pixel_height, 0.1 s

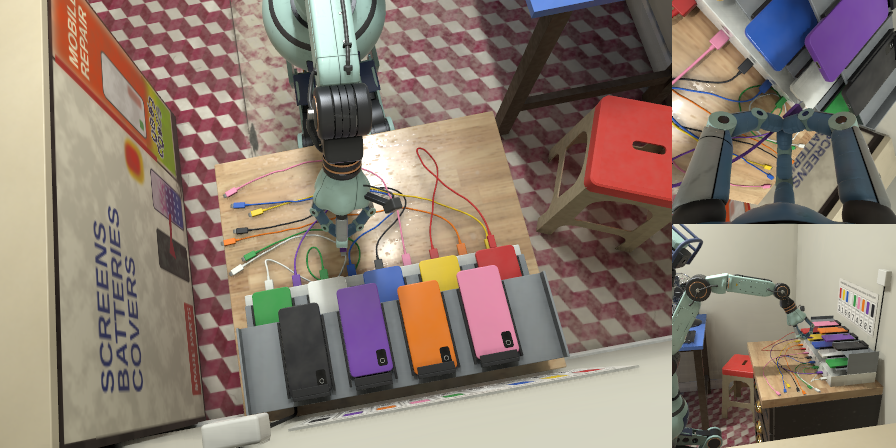R -56 903 237, -5 87 -49, -86 -29 -42, 0, tips 0 -9 132, 6 3 130, -7 5 133. Base. Camera 1054, -7 96 28, 100 7 0

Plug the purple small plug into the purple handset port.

R348253139497490500501t500505496i495498496m508494493 B500500500
